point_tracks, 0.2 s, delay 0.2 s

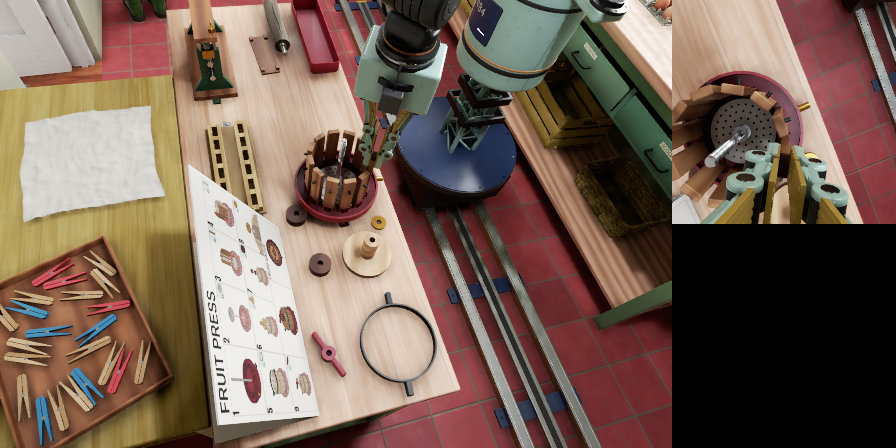R 76 -136 829, -11 49 87, 96 28 -4, 9. Camera 816, 11 -49 -87
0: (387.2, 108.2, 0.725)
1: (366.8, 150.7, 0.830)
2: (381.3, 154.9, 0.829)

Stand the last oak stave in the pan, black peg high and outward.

0: (386.8, 110.1, 0.729)
1: (368.6, 152.8, 0.833)
2: (378.7, 155.7, 0.833)
